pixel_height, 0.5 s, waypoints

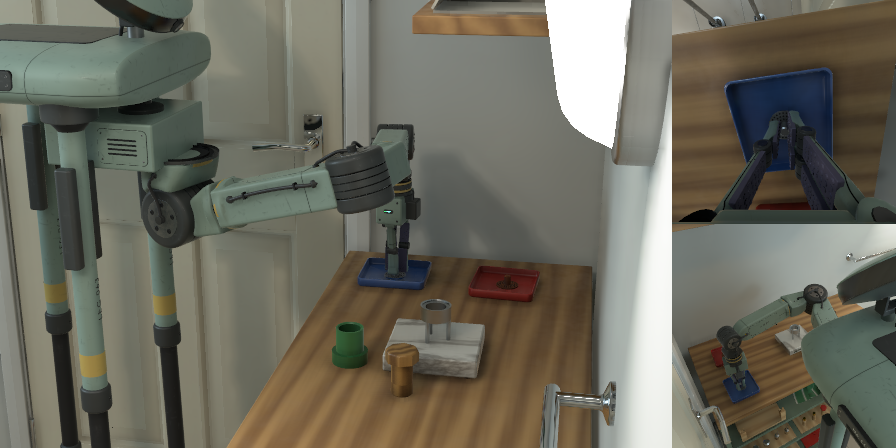R 107 747 1990, 0 100 0, 35 0 94, 9. Base. Camera 776, 0 32 95, 100 1 0

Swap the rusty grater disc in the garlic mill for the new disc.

R395229109500500500491 B500500500
